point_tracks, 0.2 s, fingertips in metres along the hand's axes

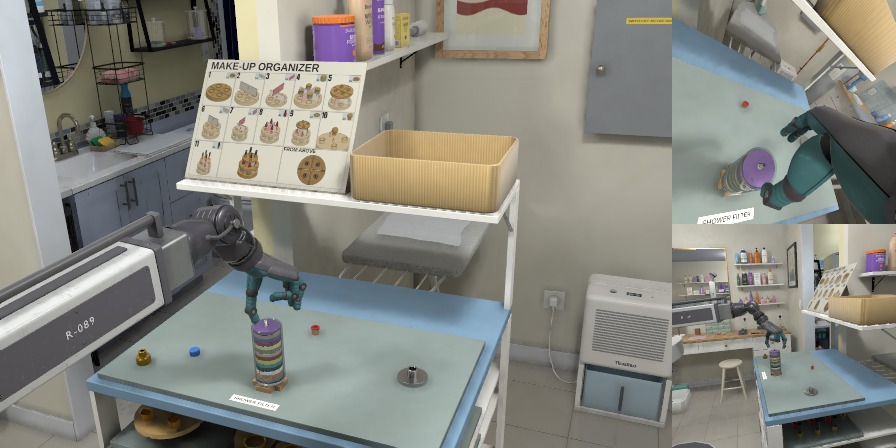R -115 161 1280, 3 94 35, 79 -23 56, 72, tips 15 4 122, 24 91 122, 7 91 123, -9 31 78, -18 32 70. Base. Camera 775, -4 -94 -35
0: (270.0, 249.3, 1.238)
1: (253.2, 315.5, 1.254)
2: (294.4, 300.6, 1.306)
3 thumb: (0.015, 0.004, 0.122)
4 index: (0.024, 0.091, 0.122)
5 middle: (0.007, 0.091, 0.123)
6 ring: (-0.009, 0.031, 0.078)
7 little: (-0.018, 0.032, 0.070)
base: (0.000, 0.000, 0.000)

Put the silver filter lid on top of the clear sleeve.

0: (293.4, 246.7, 1.236)
1: (276.2, 313.0, 1.252)
2: (316.8, 298.2, 1.304)
3 thumb: (0.015, 0.003, 0.121)
4 index: (0.024, 0.092, 0.122)
7 little: (-0.018, 0.032, 0.071)
